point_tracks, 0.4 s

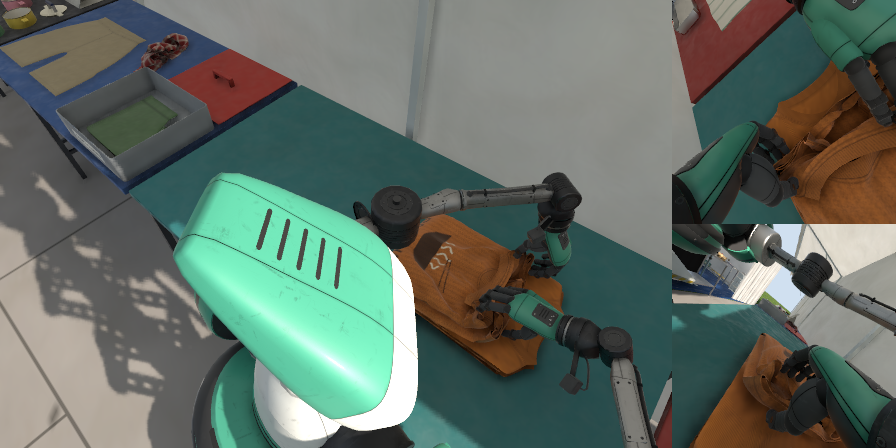R 337 204 878, -32 30 90, -67 -74 1, 58, tips 15 11 124, 21 83 126, 4 83 125, -12 83 122, -28 86 109. L 445 90 964, -29 35 89, -70 -71 5, 35, tips 15 -22 124, 21 -72 125, 4 -72 125, -12 -67 122, -28 -69 109. Base. Camera 902, -5 -63 -77
0: (536.4, 313.0, 0.771)
1: (505.9, 332.7, 0.878)
2: (481.3, 305.5, 0.879)
3: (0.015, 0.011, 0.124)
4: (0.021, 0.083, 0.126)
5: (0.004, 0.083, 0.125)
6: (-0.012, 0.083, 0.122)
7: (-0.028, 0.086, 0.109)
10: (566.0, 245.9, 0.857)
11: (517.0, 253.2, 0.965)
12: (534.1, 270.1, 0.962)
13: (0.015, -0.022, 0.124)
14: (0.021, -0.072, 0.125)
15: (0.004, -0.072, 0.125)
16: (-0.012, -0.067, 0.122)
17: (-0.028, -0.069, 0.109)
base: (0.000, 0.000, 0.000)

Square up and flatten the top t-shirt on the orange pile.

0: (540.0, 315.1, 0.767)
1: (509.0, 334.7, 0.874)
2: (484.2, 307.5, 0.875)
3: (0.015, 0.010, 0.124)
4: (0.021, 0.083, 0.125)
5: (0.004, 0.084, 0.125)
6: (-0.013, 0.083, 0.122)
7: (-0.027, 0.086, 0.109)
10: (569.5, 248.1, 0.854)
11: (519.8, 255.0, 0.962)
12: (537.3, 272.2, 0.959)
13: (0.015, -0.021, 0.124)
14: (0.021, -0.072, 0.126)
15: (0.004, -0.073, 0.125)
16: (-0.013, -0.067, 0.122)
